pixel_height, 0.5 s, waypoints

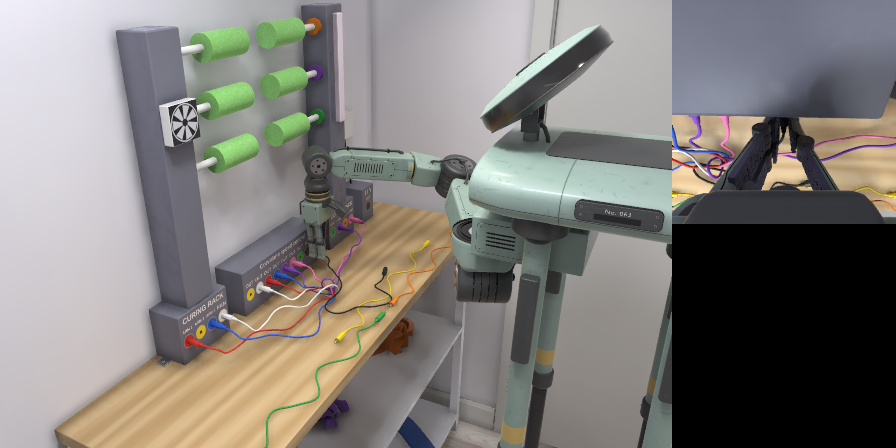R -65 692 1413, -1 100 1, 47 -1 88, 11. Base. Camera 753, -1 40 92, 100 3 0

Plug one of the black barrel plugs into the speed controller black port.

R315249061500500501489 B500500500
